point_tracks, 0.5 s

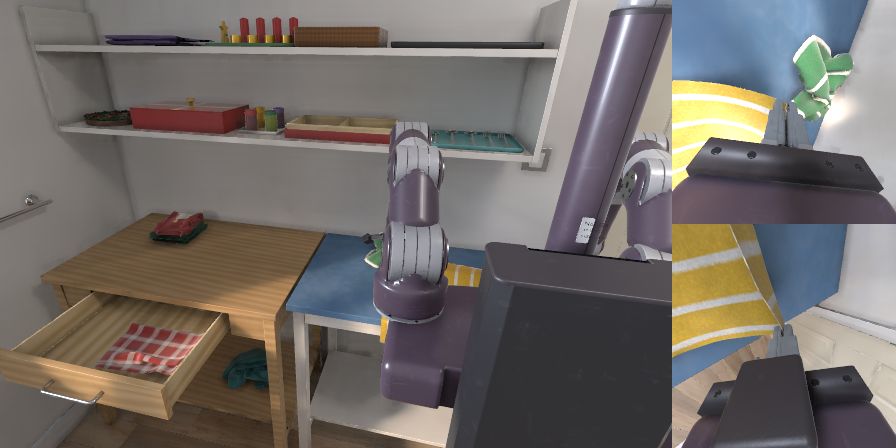R 683 153 1131, 21 48 85, 17 -88 45, 2. L 190 108 1236, 6 48 88, 21 -86 46, 7. Base. Camera 1537, 1 -91 -42
0: (571.5, 257.4, 1.029)
1: (558.8, 276.6, 1.126)
2: (558.0, 269.8, 1.136)
10: (394.8, 239.5, 1.130)
11: (392.4, 251.7, 1.242)
12: (391.2, 258.8, 1.229)
base: (0.000, 0.000, 0.000)

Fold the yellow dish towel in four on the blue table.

0: (563.9, 256.1, 1.083)
1: (551.9, 274.6, 1.181)
2: (551.3, 268.7, 1.190)
10: (395.0, 239.4, 1.186)
11: (392.8, 251.4, 1.296)
12: (391.8, 258.4, 1.284)
